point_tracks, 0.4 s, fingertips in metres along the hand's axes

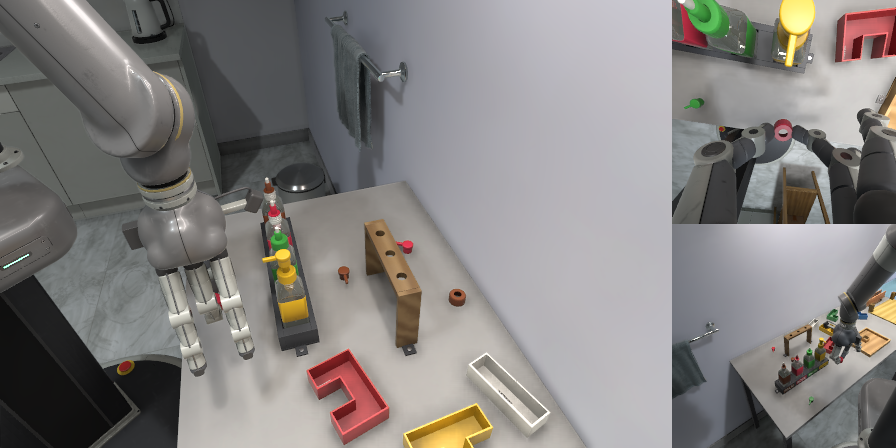R -178 104 605, 8 78 62, 34 57 -75, 20, tips 0 -24 175, 30 102 173, 0 19 177, -30 102 173. Base. Camera 578, -7 -77 -63
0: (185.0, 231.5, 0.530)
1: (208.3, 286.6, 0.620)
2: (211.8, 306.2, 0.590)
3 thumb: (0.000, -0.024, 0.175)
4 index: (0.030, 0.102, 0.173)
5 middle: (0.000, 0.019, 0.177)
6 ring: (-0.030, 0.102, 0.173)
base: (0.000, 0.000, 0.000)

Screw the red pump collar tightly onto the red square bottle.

0: (182.1, 198.9, 0.514)
1: (201.9, 266.3, 0.595)
2: (214.2, 272.8, 0.583)
3 thumb: (0.000, 0.002, 0.163)
4 index: (0.030, 0.097, 0.176)
5 middle: (0.000, -0.021, 0.155)
6 ring: (-0.030, 0.097, 0.175)
